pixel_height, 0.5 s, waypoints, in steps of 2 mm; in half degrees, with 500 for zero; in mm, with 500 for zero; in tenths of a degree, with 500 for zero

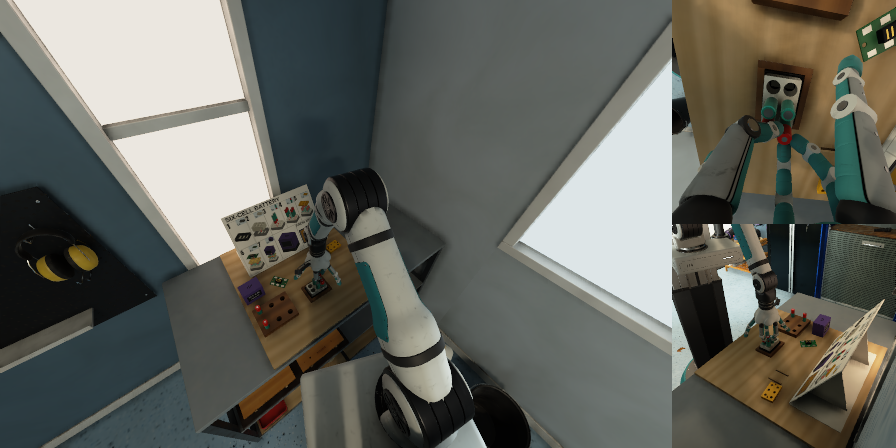R -70 839 546, 0 100 -1, 15 1 99, 13, tips 0 -14 146, 94 -31 144, 9 12 146, -8 11 146, -90 -29 145. Base. Camera 1739, 0 70 71, 100 0 0

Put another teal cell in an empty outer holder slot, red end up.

R318275443500500500487t500511494i505498496m495492495r505492495l500500500 B500500500
